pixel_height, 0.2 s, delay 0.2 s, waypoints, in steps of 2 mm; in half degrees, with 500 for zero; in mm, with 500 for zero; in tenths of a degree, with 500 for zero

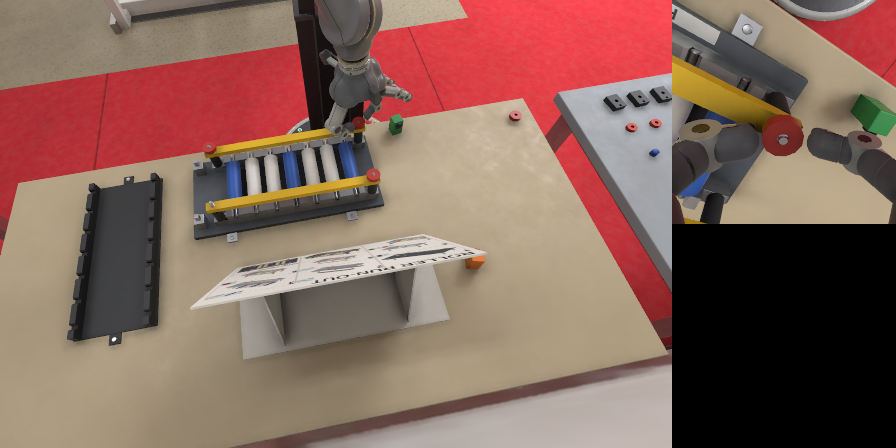R 34 650 583, 8 99 6, 77 -10 63, 33, tips 0 -30 158, 30 124 157, 0 26 160, -30 124 157. Base. Camera 1594, -3 90 44, 100 3 0

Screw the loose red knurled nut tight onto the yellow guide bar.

R358123471493396503501t500499500i500499500m500500500r500500500 B500500500
